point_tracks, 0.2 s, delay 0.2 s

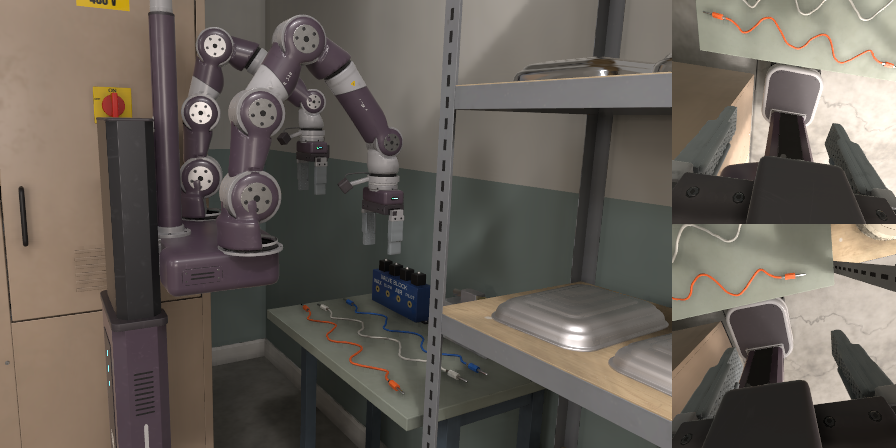R 100 44 1243, -1 98 19, 46 17 -87, 94. L -65 -97 1500, -1 98 18, 46 17 -87, 94. Base. Camera 607, 2 -98 -18
0: (381.8, 188.8, 1.221)
1: (367.0, 237.8, 1.293)
2: (394.5, 248.2, 1.193)
10: (310.7, 141.3, 1.478)
11: (319.8, 189.3, 1.450)
12: (301.7, 184.4, 1.550)
base: (0.000, 0.000, 0.000)

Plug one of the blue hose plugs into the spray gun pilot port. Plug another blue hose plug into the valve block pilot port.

0: (386.7, 190.5, 1.227)
1: (371.1, 239.2, 1.298)
2: (398.8, 249.7, 1.199)
10: (315.3, 142.8, 1.484)
11: (323.9, 190.6, 1.456)
12: (305.6, 185.7, 1.556)
base: (0.075, 0.000, 0.000)
